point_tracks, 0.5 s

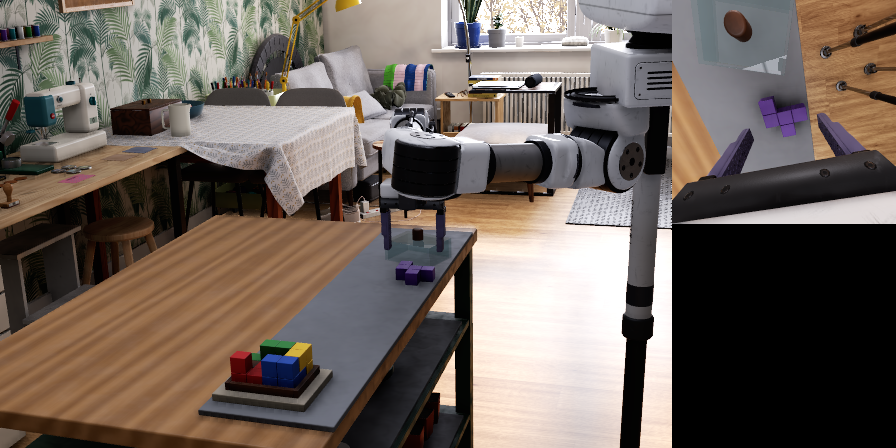R 146 37 1750, 5 96 27, 95 3 -30, 89. Base. Camera 1466, -4 -96 -27
0: (410.9, 180.6, 1.717)
1: (384.6, 241.6, 1.766)
2: (441.5, 243.9, 1.733)
base: (0.000, 0.000, 0.000)

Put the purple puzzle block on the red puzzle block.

0: (411.4, 192.8, 1.721)
1: (385.2, 253.2, 1.770)
2: (441.9, 255.9, 1.737)
